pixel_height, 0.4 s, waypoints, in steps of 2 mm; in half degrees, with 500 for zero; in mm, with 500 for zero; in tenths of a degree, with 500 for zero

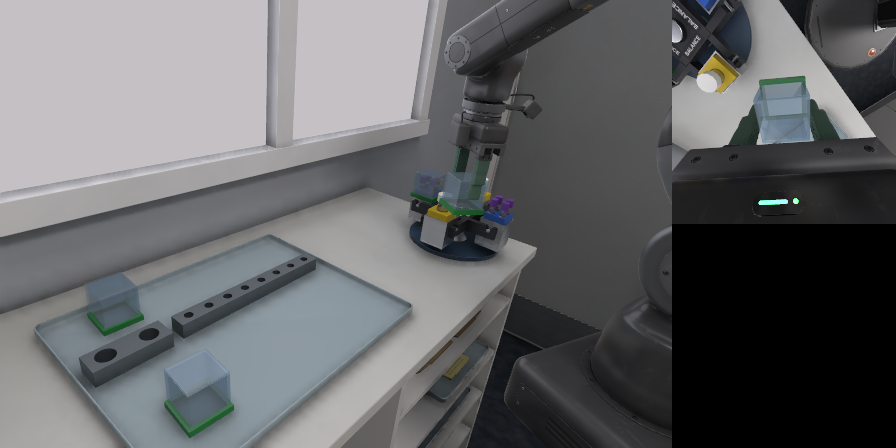R 255 246 735, -1 100 0, 21 0 -98, 53. Base. Camera 1264, 3 42 91, 100 -8 0

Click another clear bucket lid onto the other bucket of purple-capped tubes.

R504161522500447499490 B500500500
